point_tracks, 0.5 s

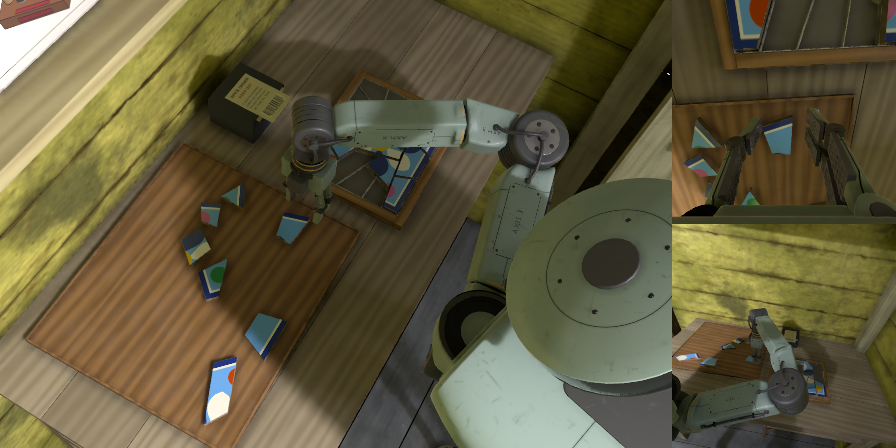R -57 -43 1396, -8 48 87, 85 49 -19, 56. Base. Camera 1267, 9 -48 -87
0: (308.0, 166.0, 1.291)
1: (288.4, 191.0, 1.403)
2: (322.1, 210.2, 1.389)
base: (0.000, 0.000, 0.000)

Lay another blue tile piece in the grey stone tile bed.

0: (295.4, 178.3, 1.297)
1: (276.6, 201.9, 1.409)
2: (309.5, 222.0, 1.394)
